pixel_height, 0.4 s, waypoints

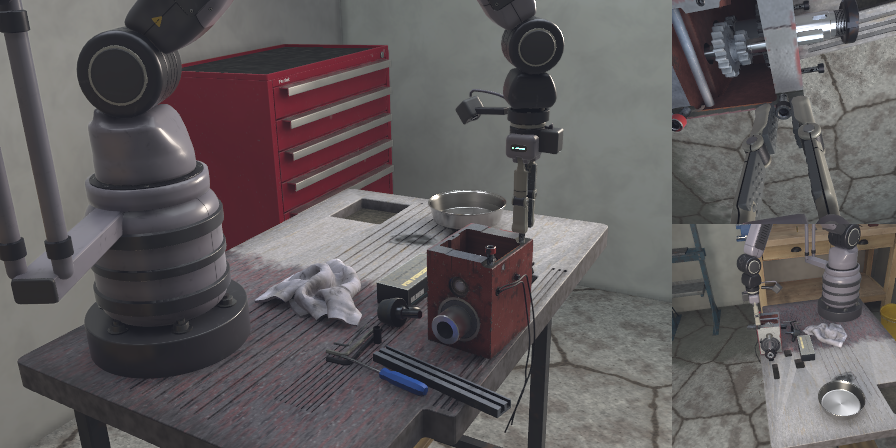R 207 293 801, -1 100 1, 54 0 84, 11. Camera 441, -2 34 94, 100 6 0

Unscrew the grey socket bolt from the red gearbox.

R523212151500465499489
